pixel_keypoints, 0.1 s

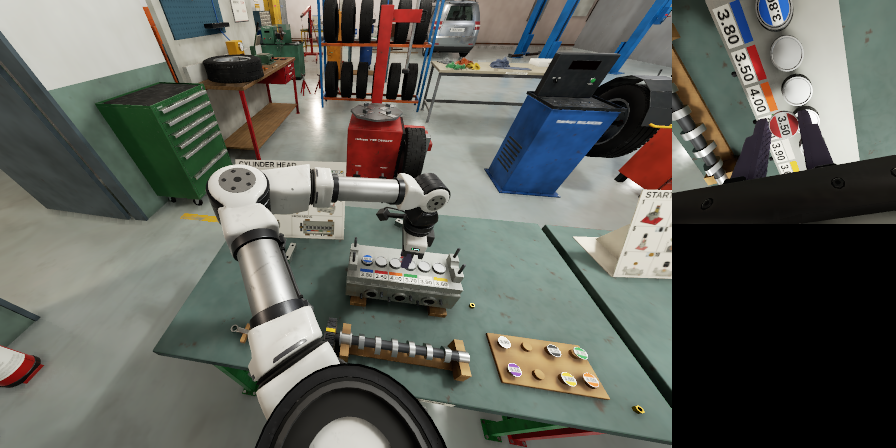R 192 96 621, 0 72 70, 21 -68 70, 29. Base. Camera 1477, 0 -72 -69

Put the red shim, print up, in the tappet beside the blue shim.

R559500541552550553552541520
